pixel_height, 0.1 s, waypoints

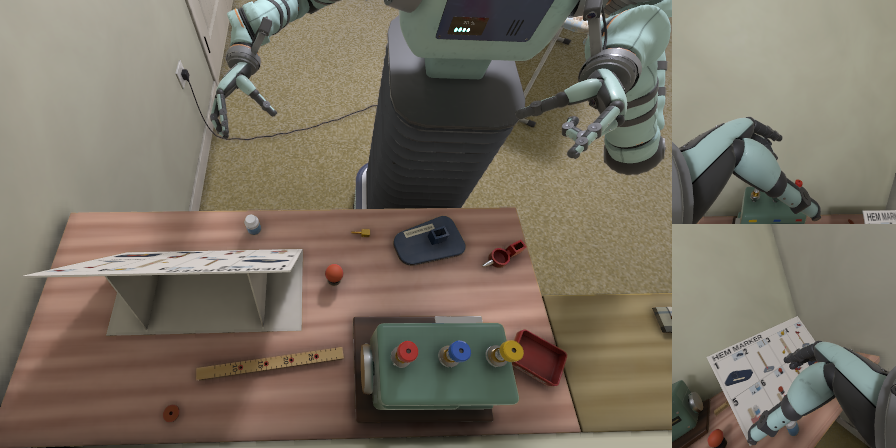R -157 519 488, 49 42 -77, -83 -6 -56, 81, tips 13 -10 103, 18 89 104, 3 90 105. L 265 336 305, -88 34 -34, -23 33 92, 61, tips 13 11 103, 13 -89 104, 5 -37 66. Base. Camera 757, 1 89 46, 100 -1 0

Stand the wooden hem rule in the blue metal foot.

R250118240500500500500 L550129421500500500501t500500500i501500500m500500497 B506479495
